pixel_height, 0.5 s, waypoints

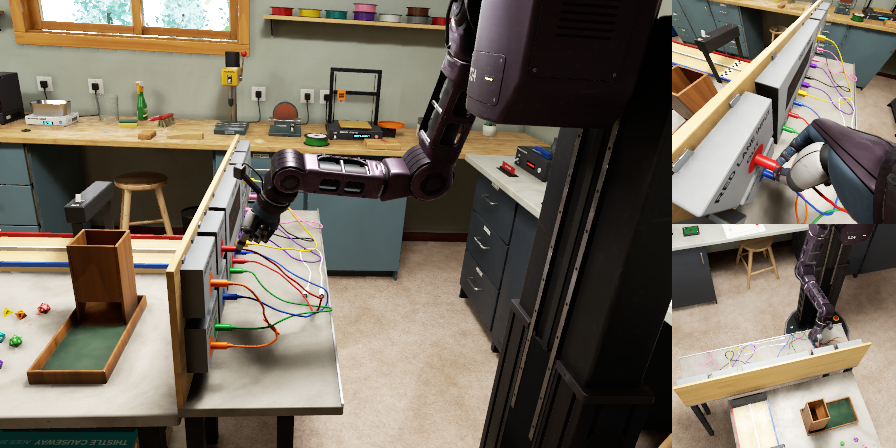R -170 421 893, -47 82 -33, -6 34 94, 0, tips 10 33 104, 13 47 106, 5 37 53, -8 34 48, -18 34 44. Base. Camera 611, 2 38 93, 100 -6 0

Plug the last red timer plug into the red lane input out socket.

R238246190499499502501t505514495i503483493m500501499r499502499l500501499 B501500501
